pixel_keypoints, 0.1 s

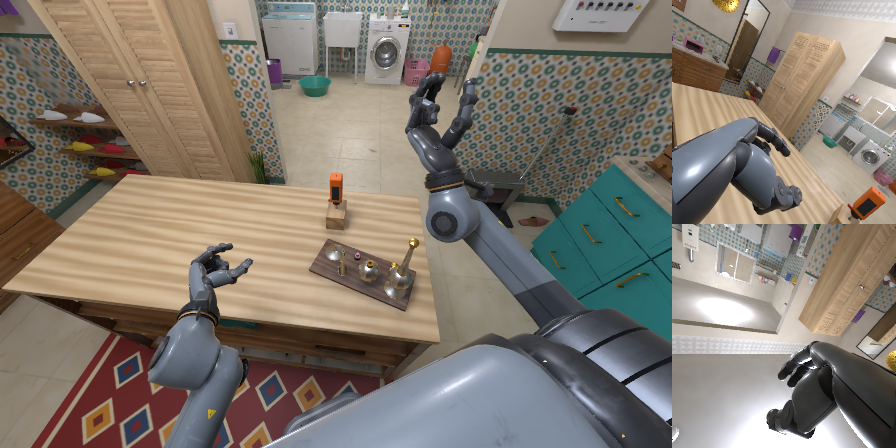R 188 -225 390, 14 -81 -56, -56 -53 64, 42, tips 17 18 123, 26 77 125, 6 76 124, -13 40 67. L -225 75 539, 46 -36 81, 86 40 -31, 27, tips 17 -16 124, 26 -76 125, 6 -44 75, -13 -40 67. Base. Camera 738, 0 -65 -76

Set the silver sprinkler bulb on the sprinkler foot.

R579402488636312525601293505t500499500i500501500m500500500r500500499 L362580549420551540402535546t500500500i500500500m500500500r500500500
